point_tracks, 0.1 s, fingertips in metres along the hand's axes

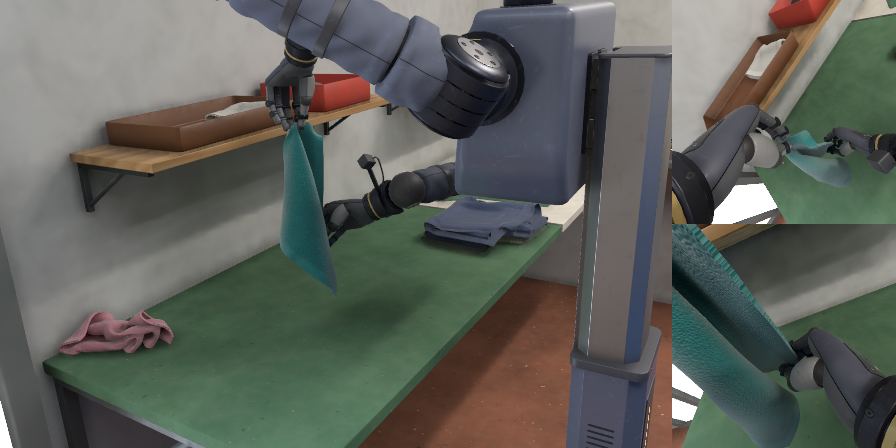R -50 33 1317, -69 70 -17, -47 -26 85, 0, tips 14 51 119, 22 57 125, 2 57 125, -13 52 122, -28 54 109. L -69 -191 1213, 5 95 31, 48 25 -84, 0, tips 17 -46 121, 22 -60 127, 5 -59 127, -13 -50 122, -28 -52 110. Base. Camera 647, -5 -95 -32
0: (350.5, 198.3, 1.336)
1: (312.7, 240.1, 1.308)
2: (308.5, 237.4, 1.325)
3 thumb: (0.014, 0.051, 0.119)
4 index: (0.022, 0.057, 0.125)
5 middle: (0.002, 0.057, 0.125)
6 ring: (-0.013, 0.052, 0.122)
7 little: (-0.028, 0.054, 0.109)
10: (294.4, 57.8, 1.176)
11: (301.1, 123.4, 1.205)
12: (296.6, 122.1, 1.222)
13 thumb: (0.017, -0.046, 0.121)
14 index: (0.022, -0.060, 0.127)
15 middle: (0.005, -0.059, 0.127)
16 ring: (-0.013, -0.050, 0.122)
17 little: (-0.028, -0.052, 0.110)
base: (0.000, 0.000, 0.000)

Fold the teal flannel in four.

0: (350.5, 198.3, 1.337)
1: (312.6, 240.2, 1.308)
2: (308.4, 237.5, 1.325)
3 thumb: (0.021, 0.078, 0.101)
4 index: (0.020, 0.035, 0.114)
5 middle: (0.004, 0.044, 0.119)
6 ring: (-0.013, 0.051, 0.122)
10: (294.4, 57.5, 1.175)
11: (301.1, 123.1, 1.205)
12: (296.6, 121.8, 1.221)
13 thumb: (0.021, -0.079, 0.100)
14 index: (0.019, -0.031, 0.113)
15 middle: (0.005, -0.044, 0.119)
